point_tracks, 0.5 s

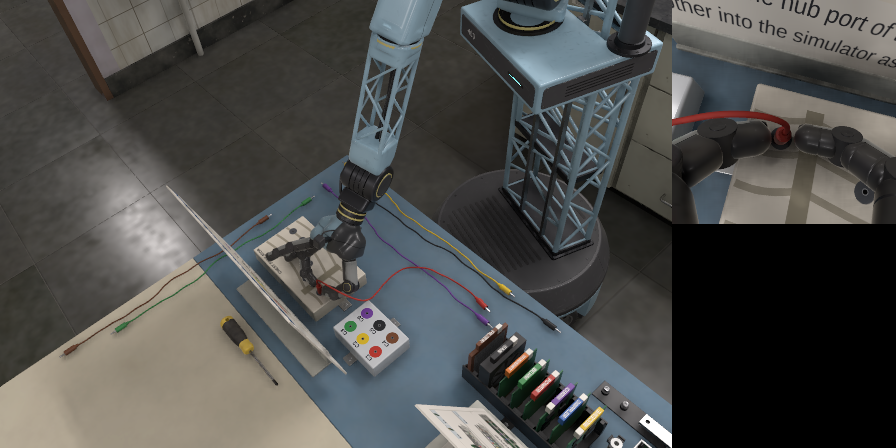R -39 141 1327, -37 86 35, -76 -50 43, 16, tips 0 -22 157, 30 125 156, 0 18 160, -30 117 164. Base. Camera 1157, -13 -63 -77
0: (337.6, 240.9, 1.285)
1: (323.5, 292.1, 1.319)
2: (311.1, 283.1, 1.335)
3: (0.000, -0.022, 0.157)
4: (0.030, 0.125, 0.156)
5: (0.000, 0.018, 0.160)
6: (-0.030, 0.117, 0.164)
base: (0.000, 0.000, 0.000)

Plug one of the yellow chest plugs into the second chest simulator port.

0: (347.7, 227.7, 1.294)
1: (330.0, 279.9, 1.315)
2: (317.3, 270.8, 1.331)
3: (0.000, -0.021, 0.157)
4: (0.030, 0.125, 0.157)
5: (0.000, 0.019, 0.160)
6: (-0.030, 0.124, 0.158)
